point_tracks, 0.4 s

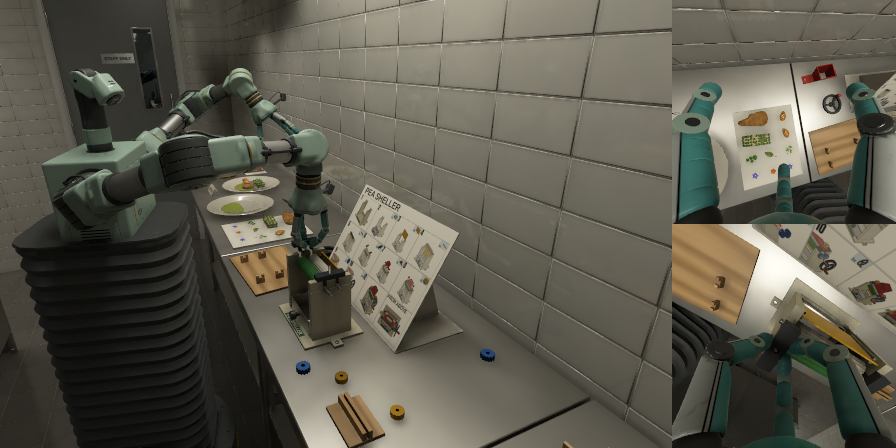R -71 44 1061, -4 90 44, 43 41 -80, 17, tips 0 -23 147, 10 8 145, -12 7 144. L -190 -308 1529, 59 76 28, 60 -17 -78, 142, tips 0 82 147, 71 -41 147, -71 -41 147. Base. Camera 618, -2 -93 -37
0: (307.2, 196.1, 1.009)
1: (303.8, 237.2, 1.076)
2: (309.4, 243.8, 1.046)
3: (0.000, -0.023, 0.147)
4: (0.010, 0.008, 0.145)
5: (-0.012, 0.007, 0.144)
10: (261.4, 109.8, 1.495)
11: (294.2, 129.9, 1.465)
12: (271.7, 144.7, 1.592)
13: (0.000, 0.082, 0.147)
14: (0.071, -0.041, 0.147)
15: (-0.071, -0.041, 0.147)
base: (0.000, 0.000, 0.000)

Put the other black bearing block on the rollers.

0: (307.3, 202.0, 1.015)
1: (305.0, 243.9, 1.076)
2: (308.3, 247.8, 1.058)
3: (0.000, -0.009, 0.141)
4: (0.009, -0.002, 0.142)
5: (-0.014, 0.000, 0.143)
10: (261.4, 109.8, 1.496)
11: (294.2, 129.9, 1.465)
12: (271.7, 144.7, 1.592)
